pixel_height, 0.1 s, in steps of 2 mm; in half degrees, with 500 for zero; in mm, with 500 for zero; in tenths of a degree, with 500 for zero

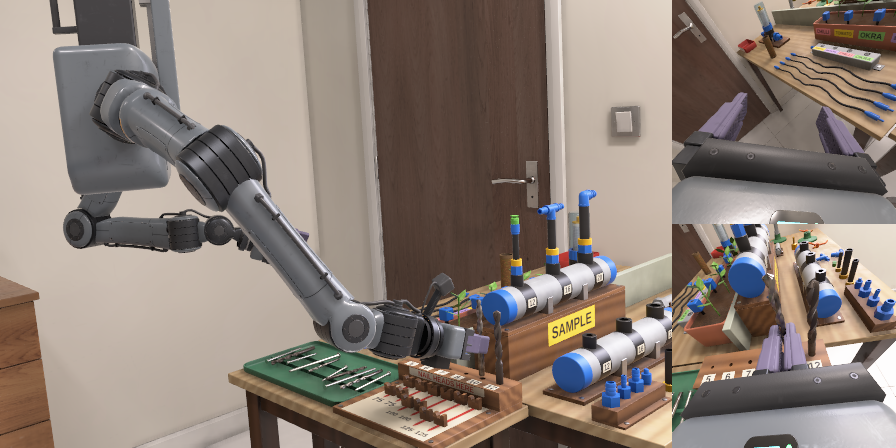R 206 406 1200, 72 34 61, 65 0 -76, 9. L -107 337 1776, 92 35 17, -3 50 -87, 94. Base. Camera 1294, -1 15 99, 100 7 0

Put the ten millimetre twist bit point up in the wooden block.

R477345442499501500491 L302250479 B500500500
